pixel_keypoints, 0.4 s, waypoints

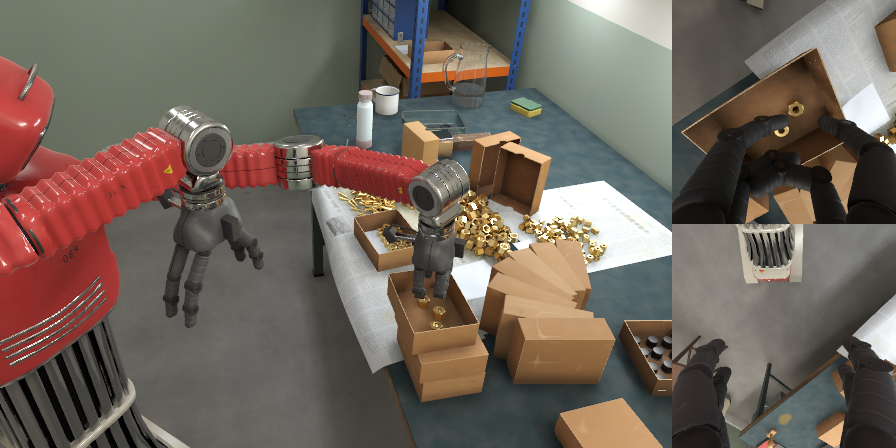R -176 89 854, 0 82 58, 54 -48 69, 126, tips 18 -74 147, 18 74 147, -18 74 147, -18 -74 147. L 176 123 1049, 7 76 64, 35 -62 70, 31, tips 18 44 143, 18 -3 143, -18 10 127, -18 -19 97. Camera 871, 0 -82 -58

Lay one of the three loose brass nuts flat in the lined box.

R371488500345631500413549500 L595558526595613522590639527t500500500i500500500m500508492r500498501
